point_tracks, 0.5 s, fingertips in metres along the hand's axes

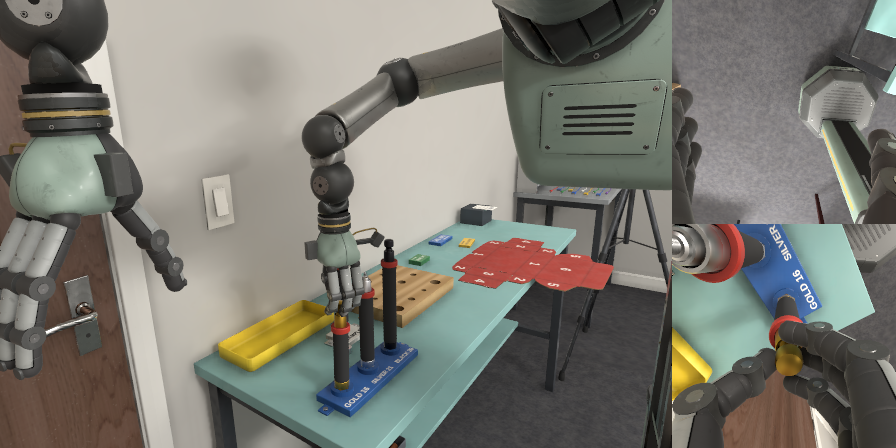R 5 151 827, 5 96 26, 42 22 -88, 14, tips 0 -13 144, 23 6 143, 0 19 147, -23 5 144. L -199 71 376, 4 97 26, 48 -24 84, 126, tips 0 76 145, 23 -74 147, 0 -74 147, -23 -74 147. Base. Camera 524, -4 -97 -26
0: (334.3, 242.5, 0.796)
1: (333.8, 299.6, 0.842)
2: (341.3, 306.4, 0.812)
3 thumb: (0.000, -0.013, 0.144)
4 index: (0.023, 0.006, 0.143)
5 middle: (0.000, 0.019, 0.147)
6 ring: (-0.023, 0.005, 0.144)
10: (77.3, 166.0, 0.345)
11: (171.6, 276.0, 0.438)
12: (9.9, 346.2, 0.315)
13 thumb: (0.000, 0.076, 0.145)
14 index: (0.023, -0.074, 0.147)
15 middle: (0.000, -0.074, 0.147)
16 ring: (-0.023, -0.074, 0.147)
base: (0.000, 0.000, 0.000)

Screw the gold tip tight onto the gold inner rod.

0: (335.4, 242.8, 0.795)
1: (341.9, 301.2, 0.834)
2: (335.0, 305.2, 0.819)
3 thumb: (0.000, -0.001, 0.138)
5 middle: (0.000, 0.002, 0.141)
6 ring: (-0.023, 0.006, 0.144)
10: (77.5, 165.9, 0.345)
11: (171.6, 276.0, 0.437)
12: (9.8, 346.0, 0.314)
